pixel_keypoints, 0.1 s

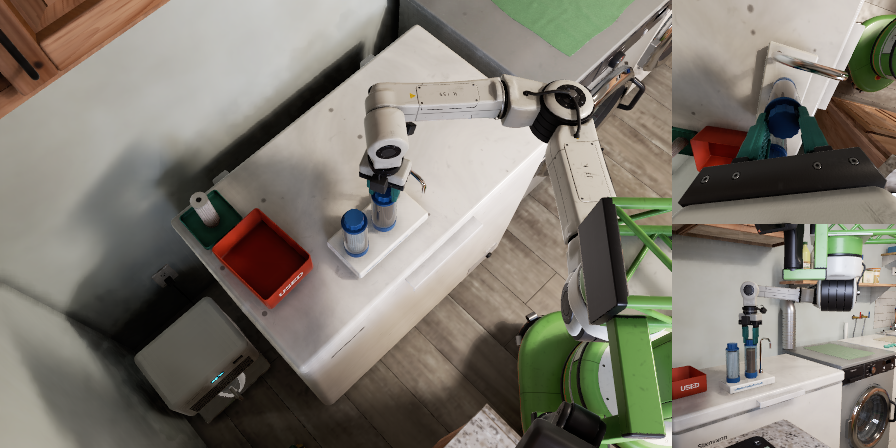R 104 -72 1274, 6 39 92, 92 33 -20, 40. Base. Camera 2204, -7 -39 -92

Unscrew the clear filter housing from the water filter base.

R548409499536451495559447504
